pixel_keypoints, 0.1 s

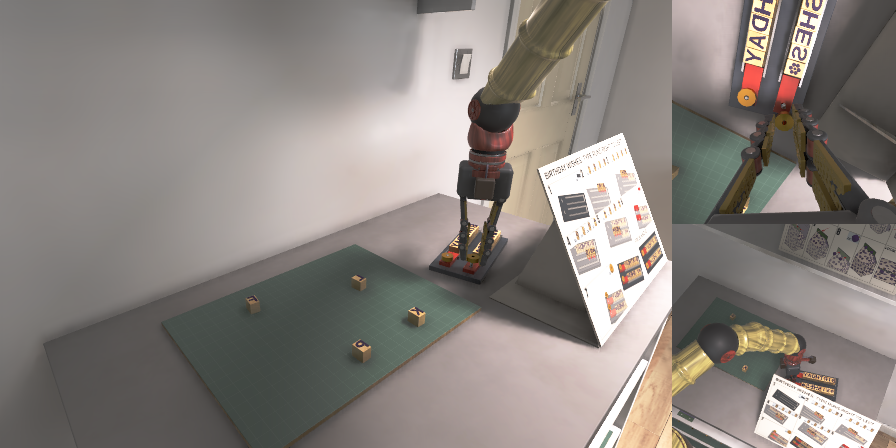R 277 54 808, 1 91 41, 96 10 -26, 22. Base. Camera 445, -1 -91 -40

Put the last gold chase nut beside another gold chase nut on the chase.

R644455503627537502646540504 B500500500
